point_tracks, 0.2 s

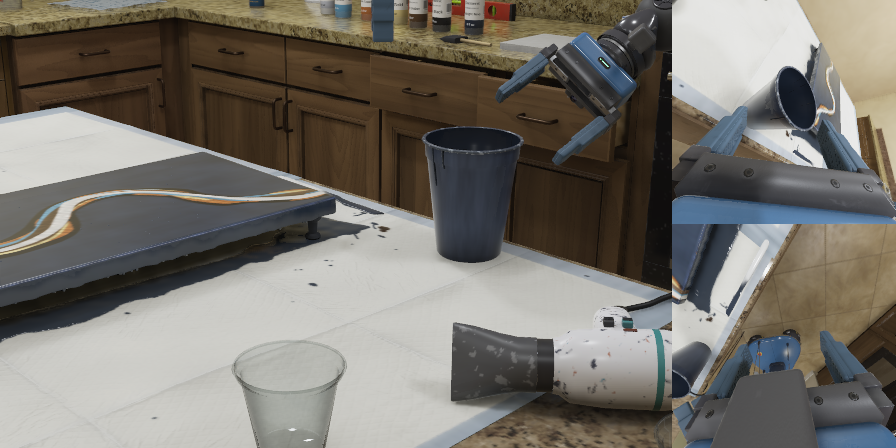R 67 -287 1492, 1 94 33, 2 -33 94, 94. L 242 -124 1242, -78 59 -22, -63 -74 22, 94. Camera 450, -1 -94 -33
0: (381.6, -58.2, 1.452)
1: (382.3, 32.8, 1.438)
2: (380.1, 21.3, 1.546)
10: (604.7, 65.7, 1.268)
11: (502.5, 87.4, 1.254)
12: (565.7, 155.1, 1.229)

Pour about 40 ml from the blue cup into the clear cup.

0: (381.5, -58.1, 1.452)
1: (382.1, 32.9, 1.438)
2: (380.0, 21.4, 1.546)
10: (608.1, 77.9, 1.277)
11: (505.1, 98.7, 1.271)
12: (568.1, 161.3, 1.228)
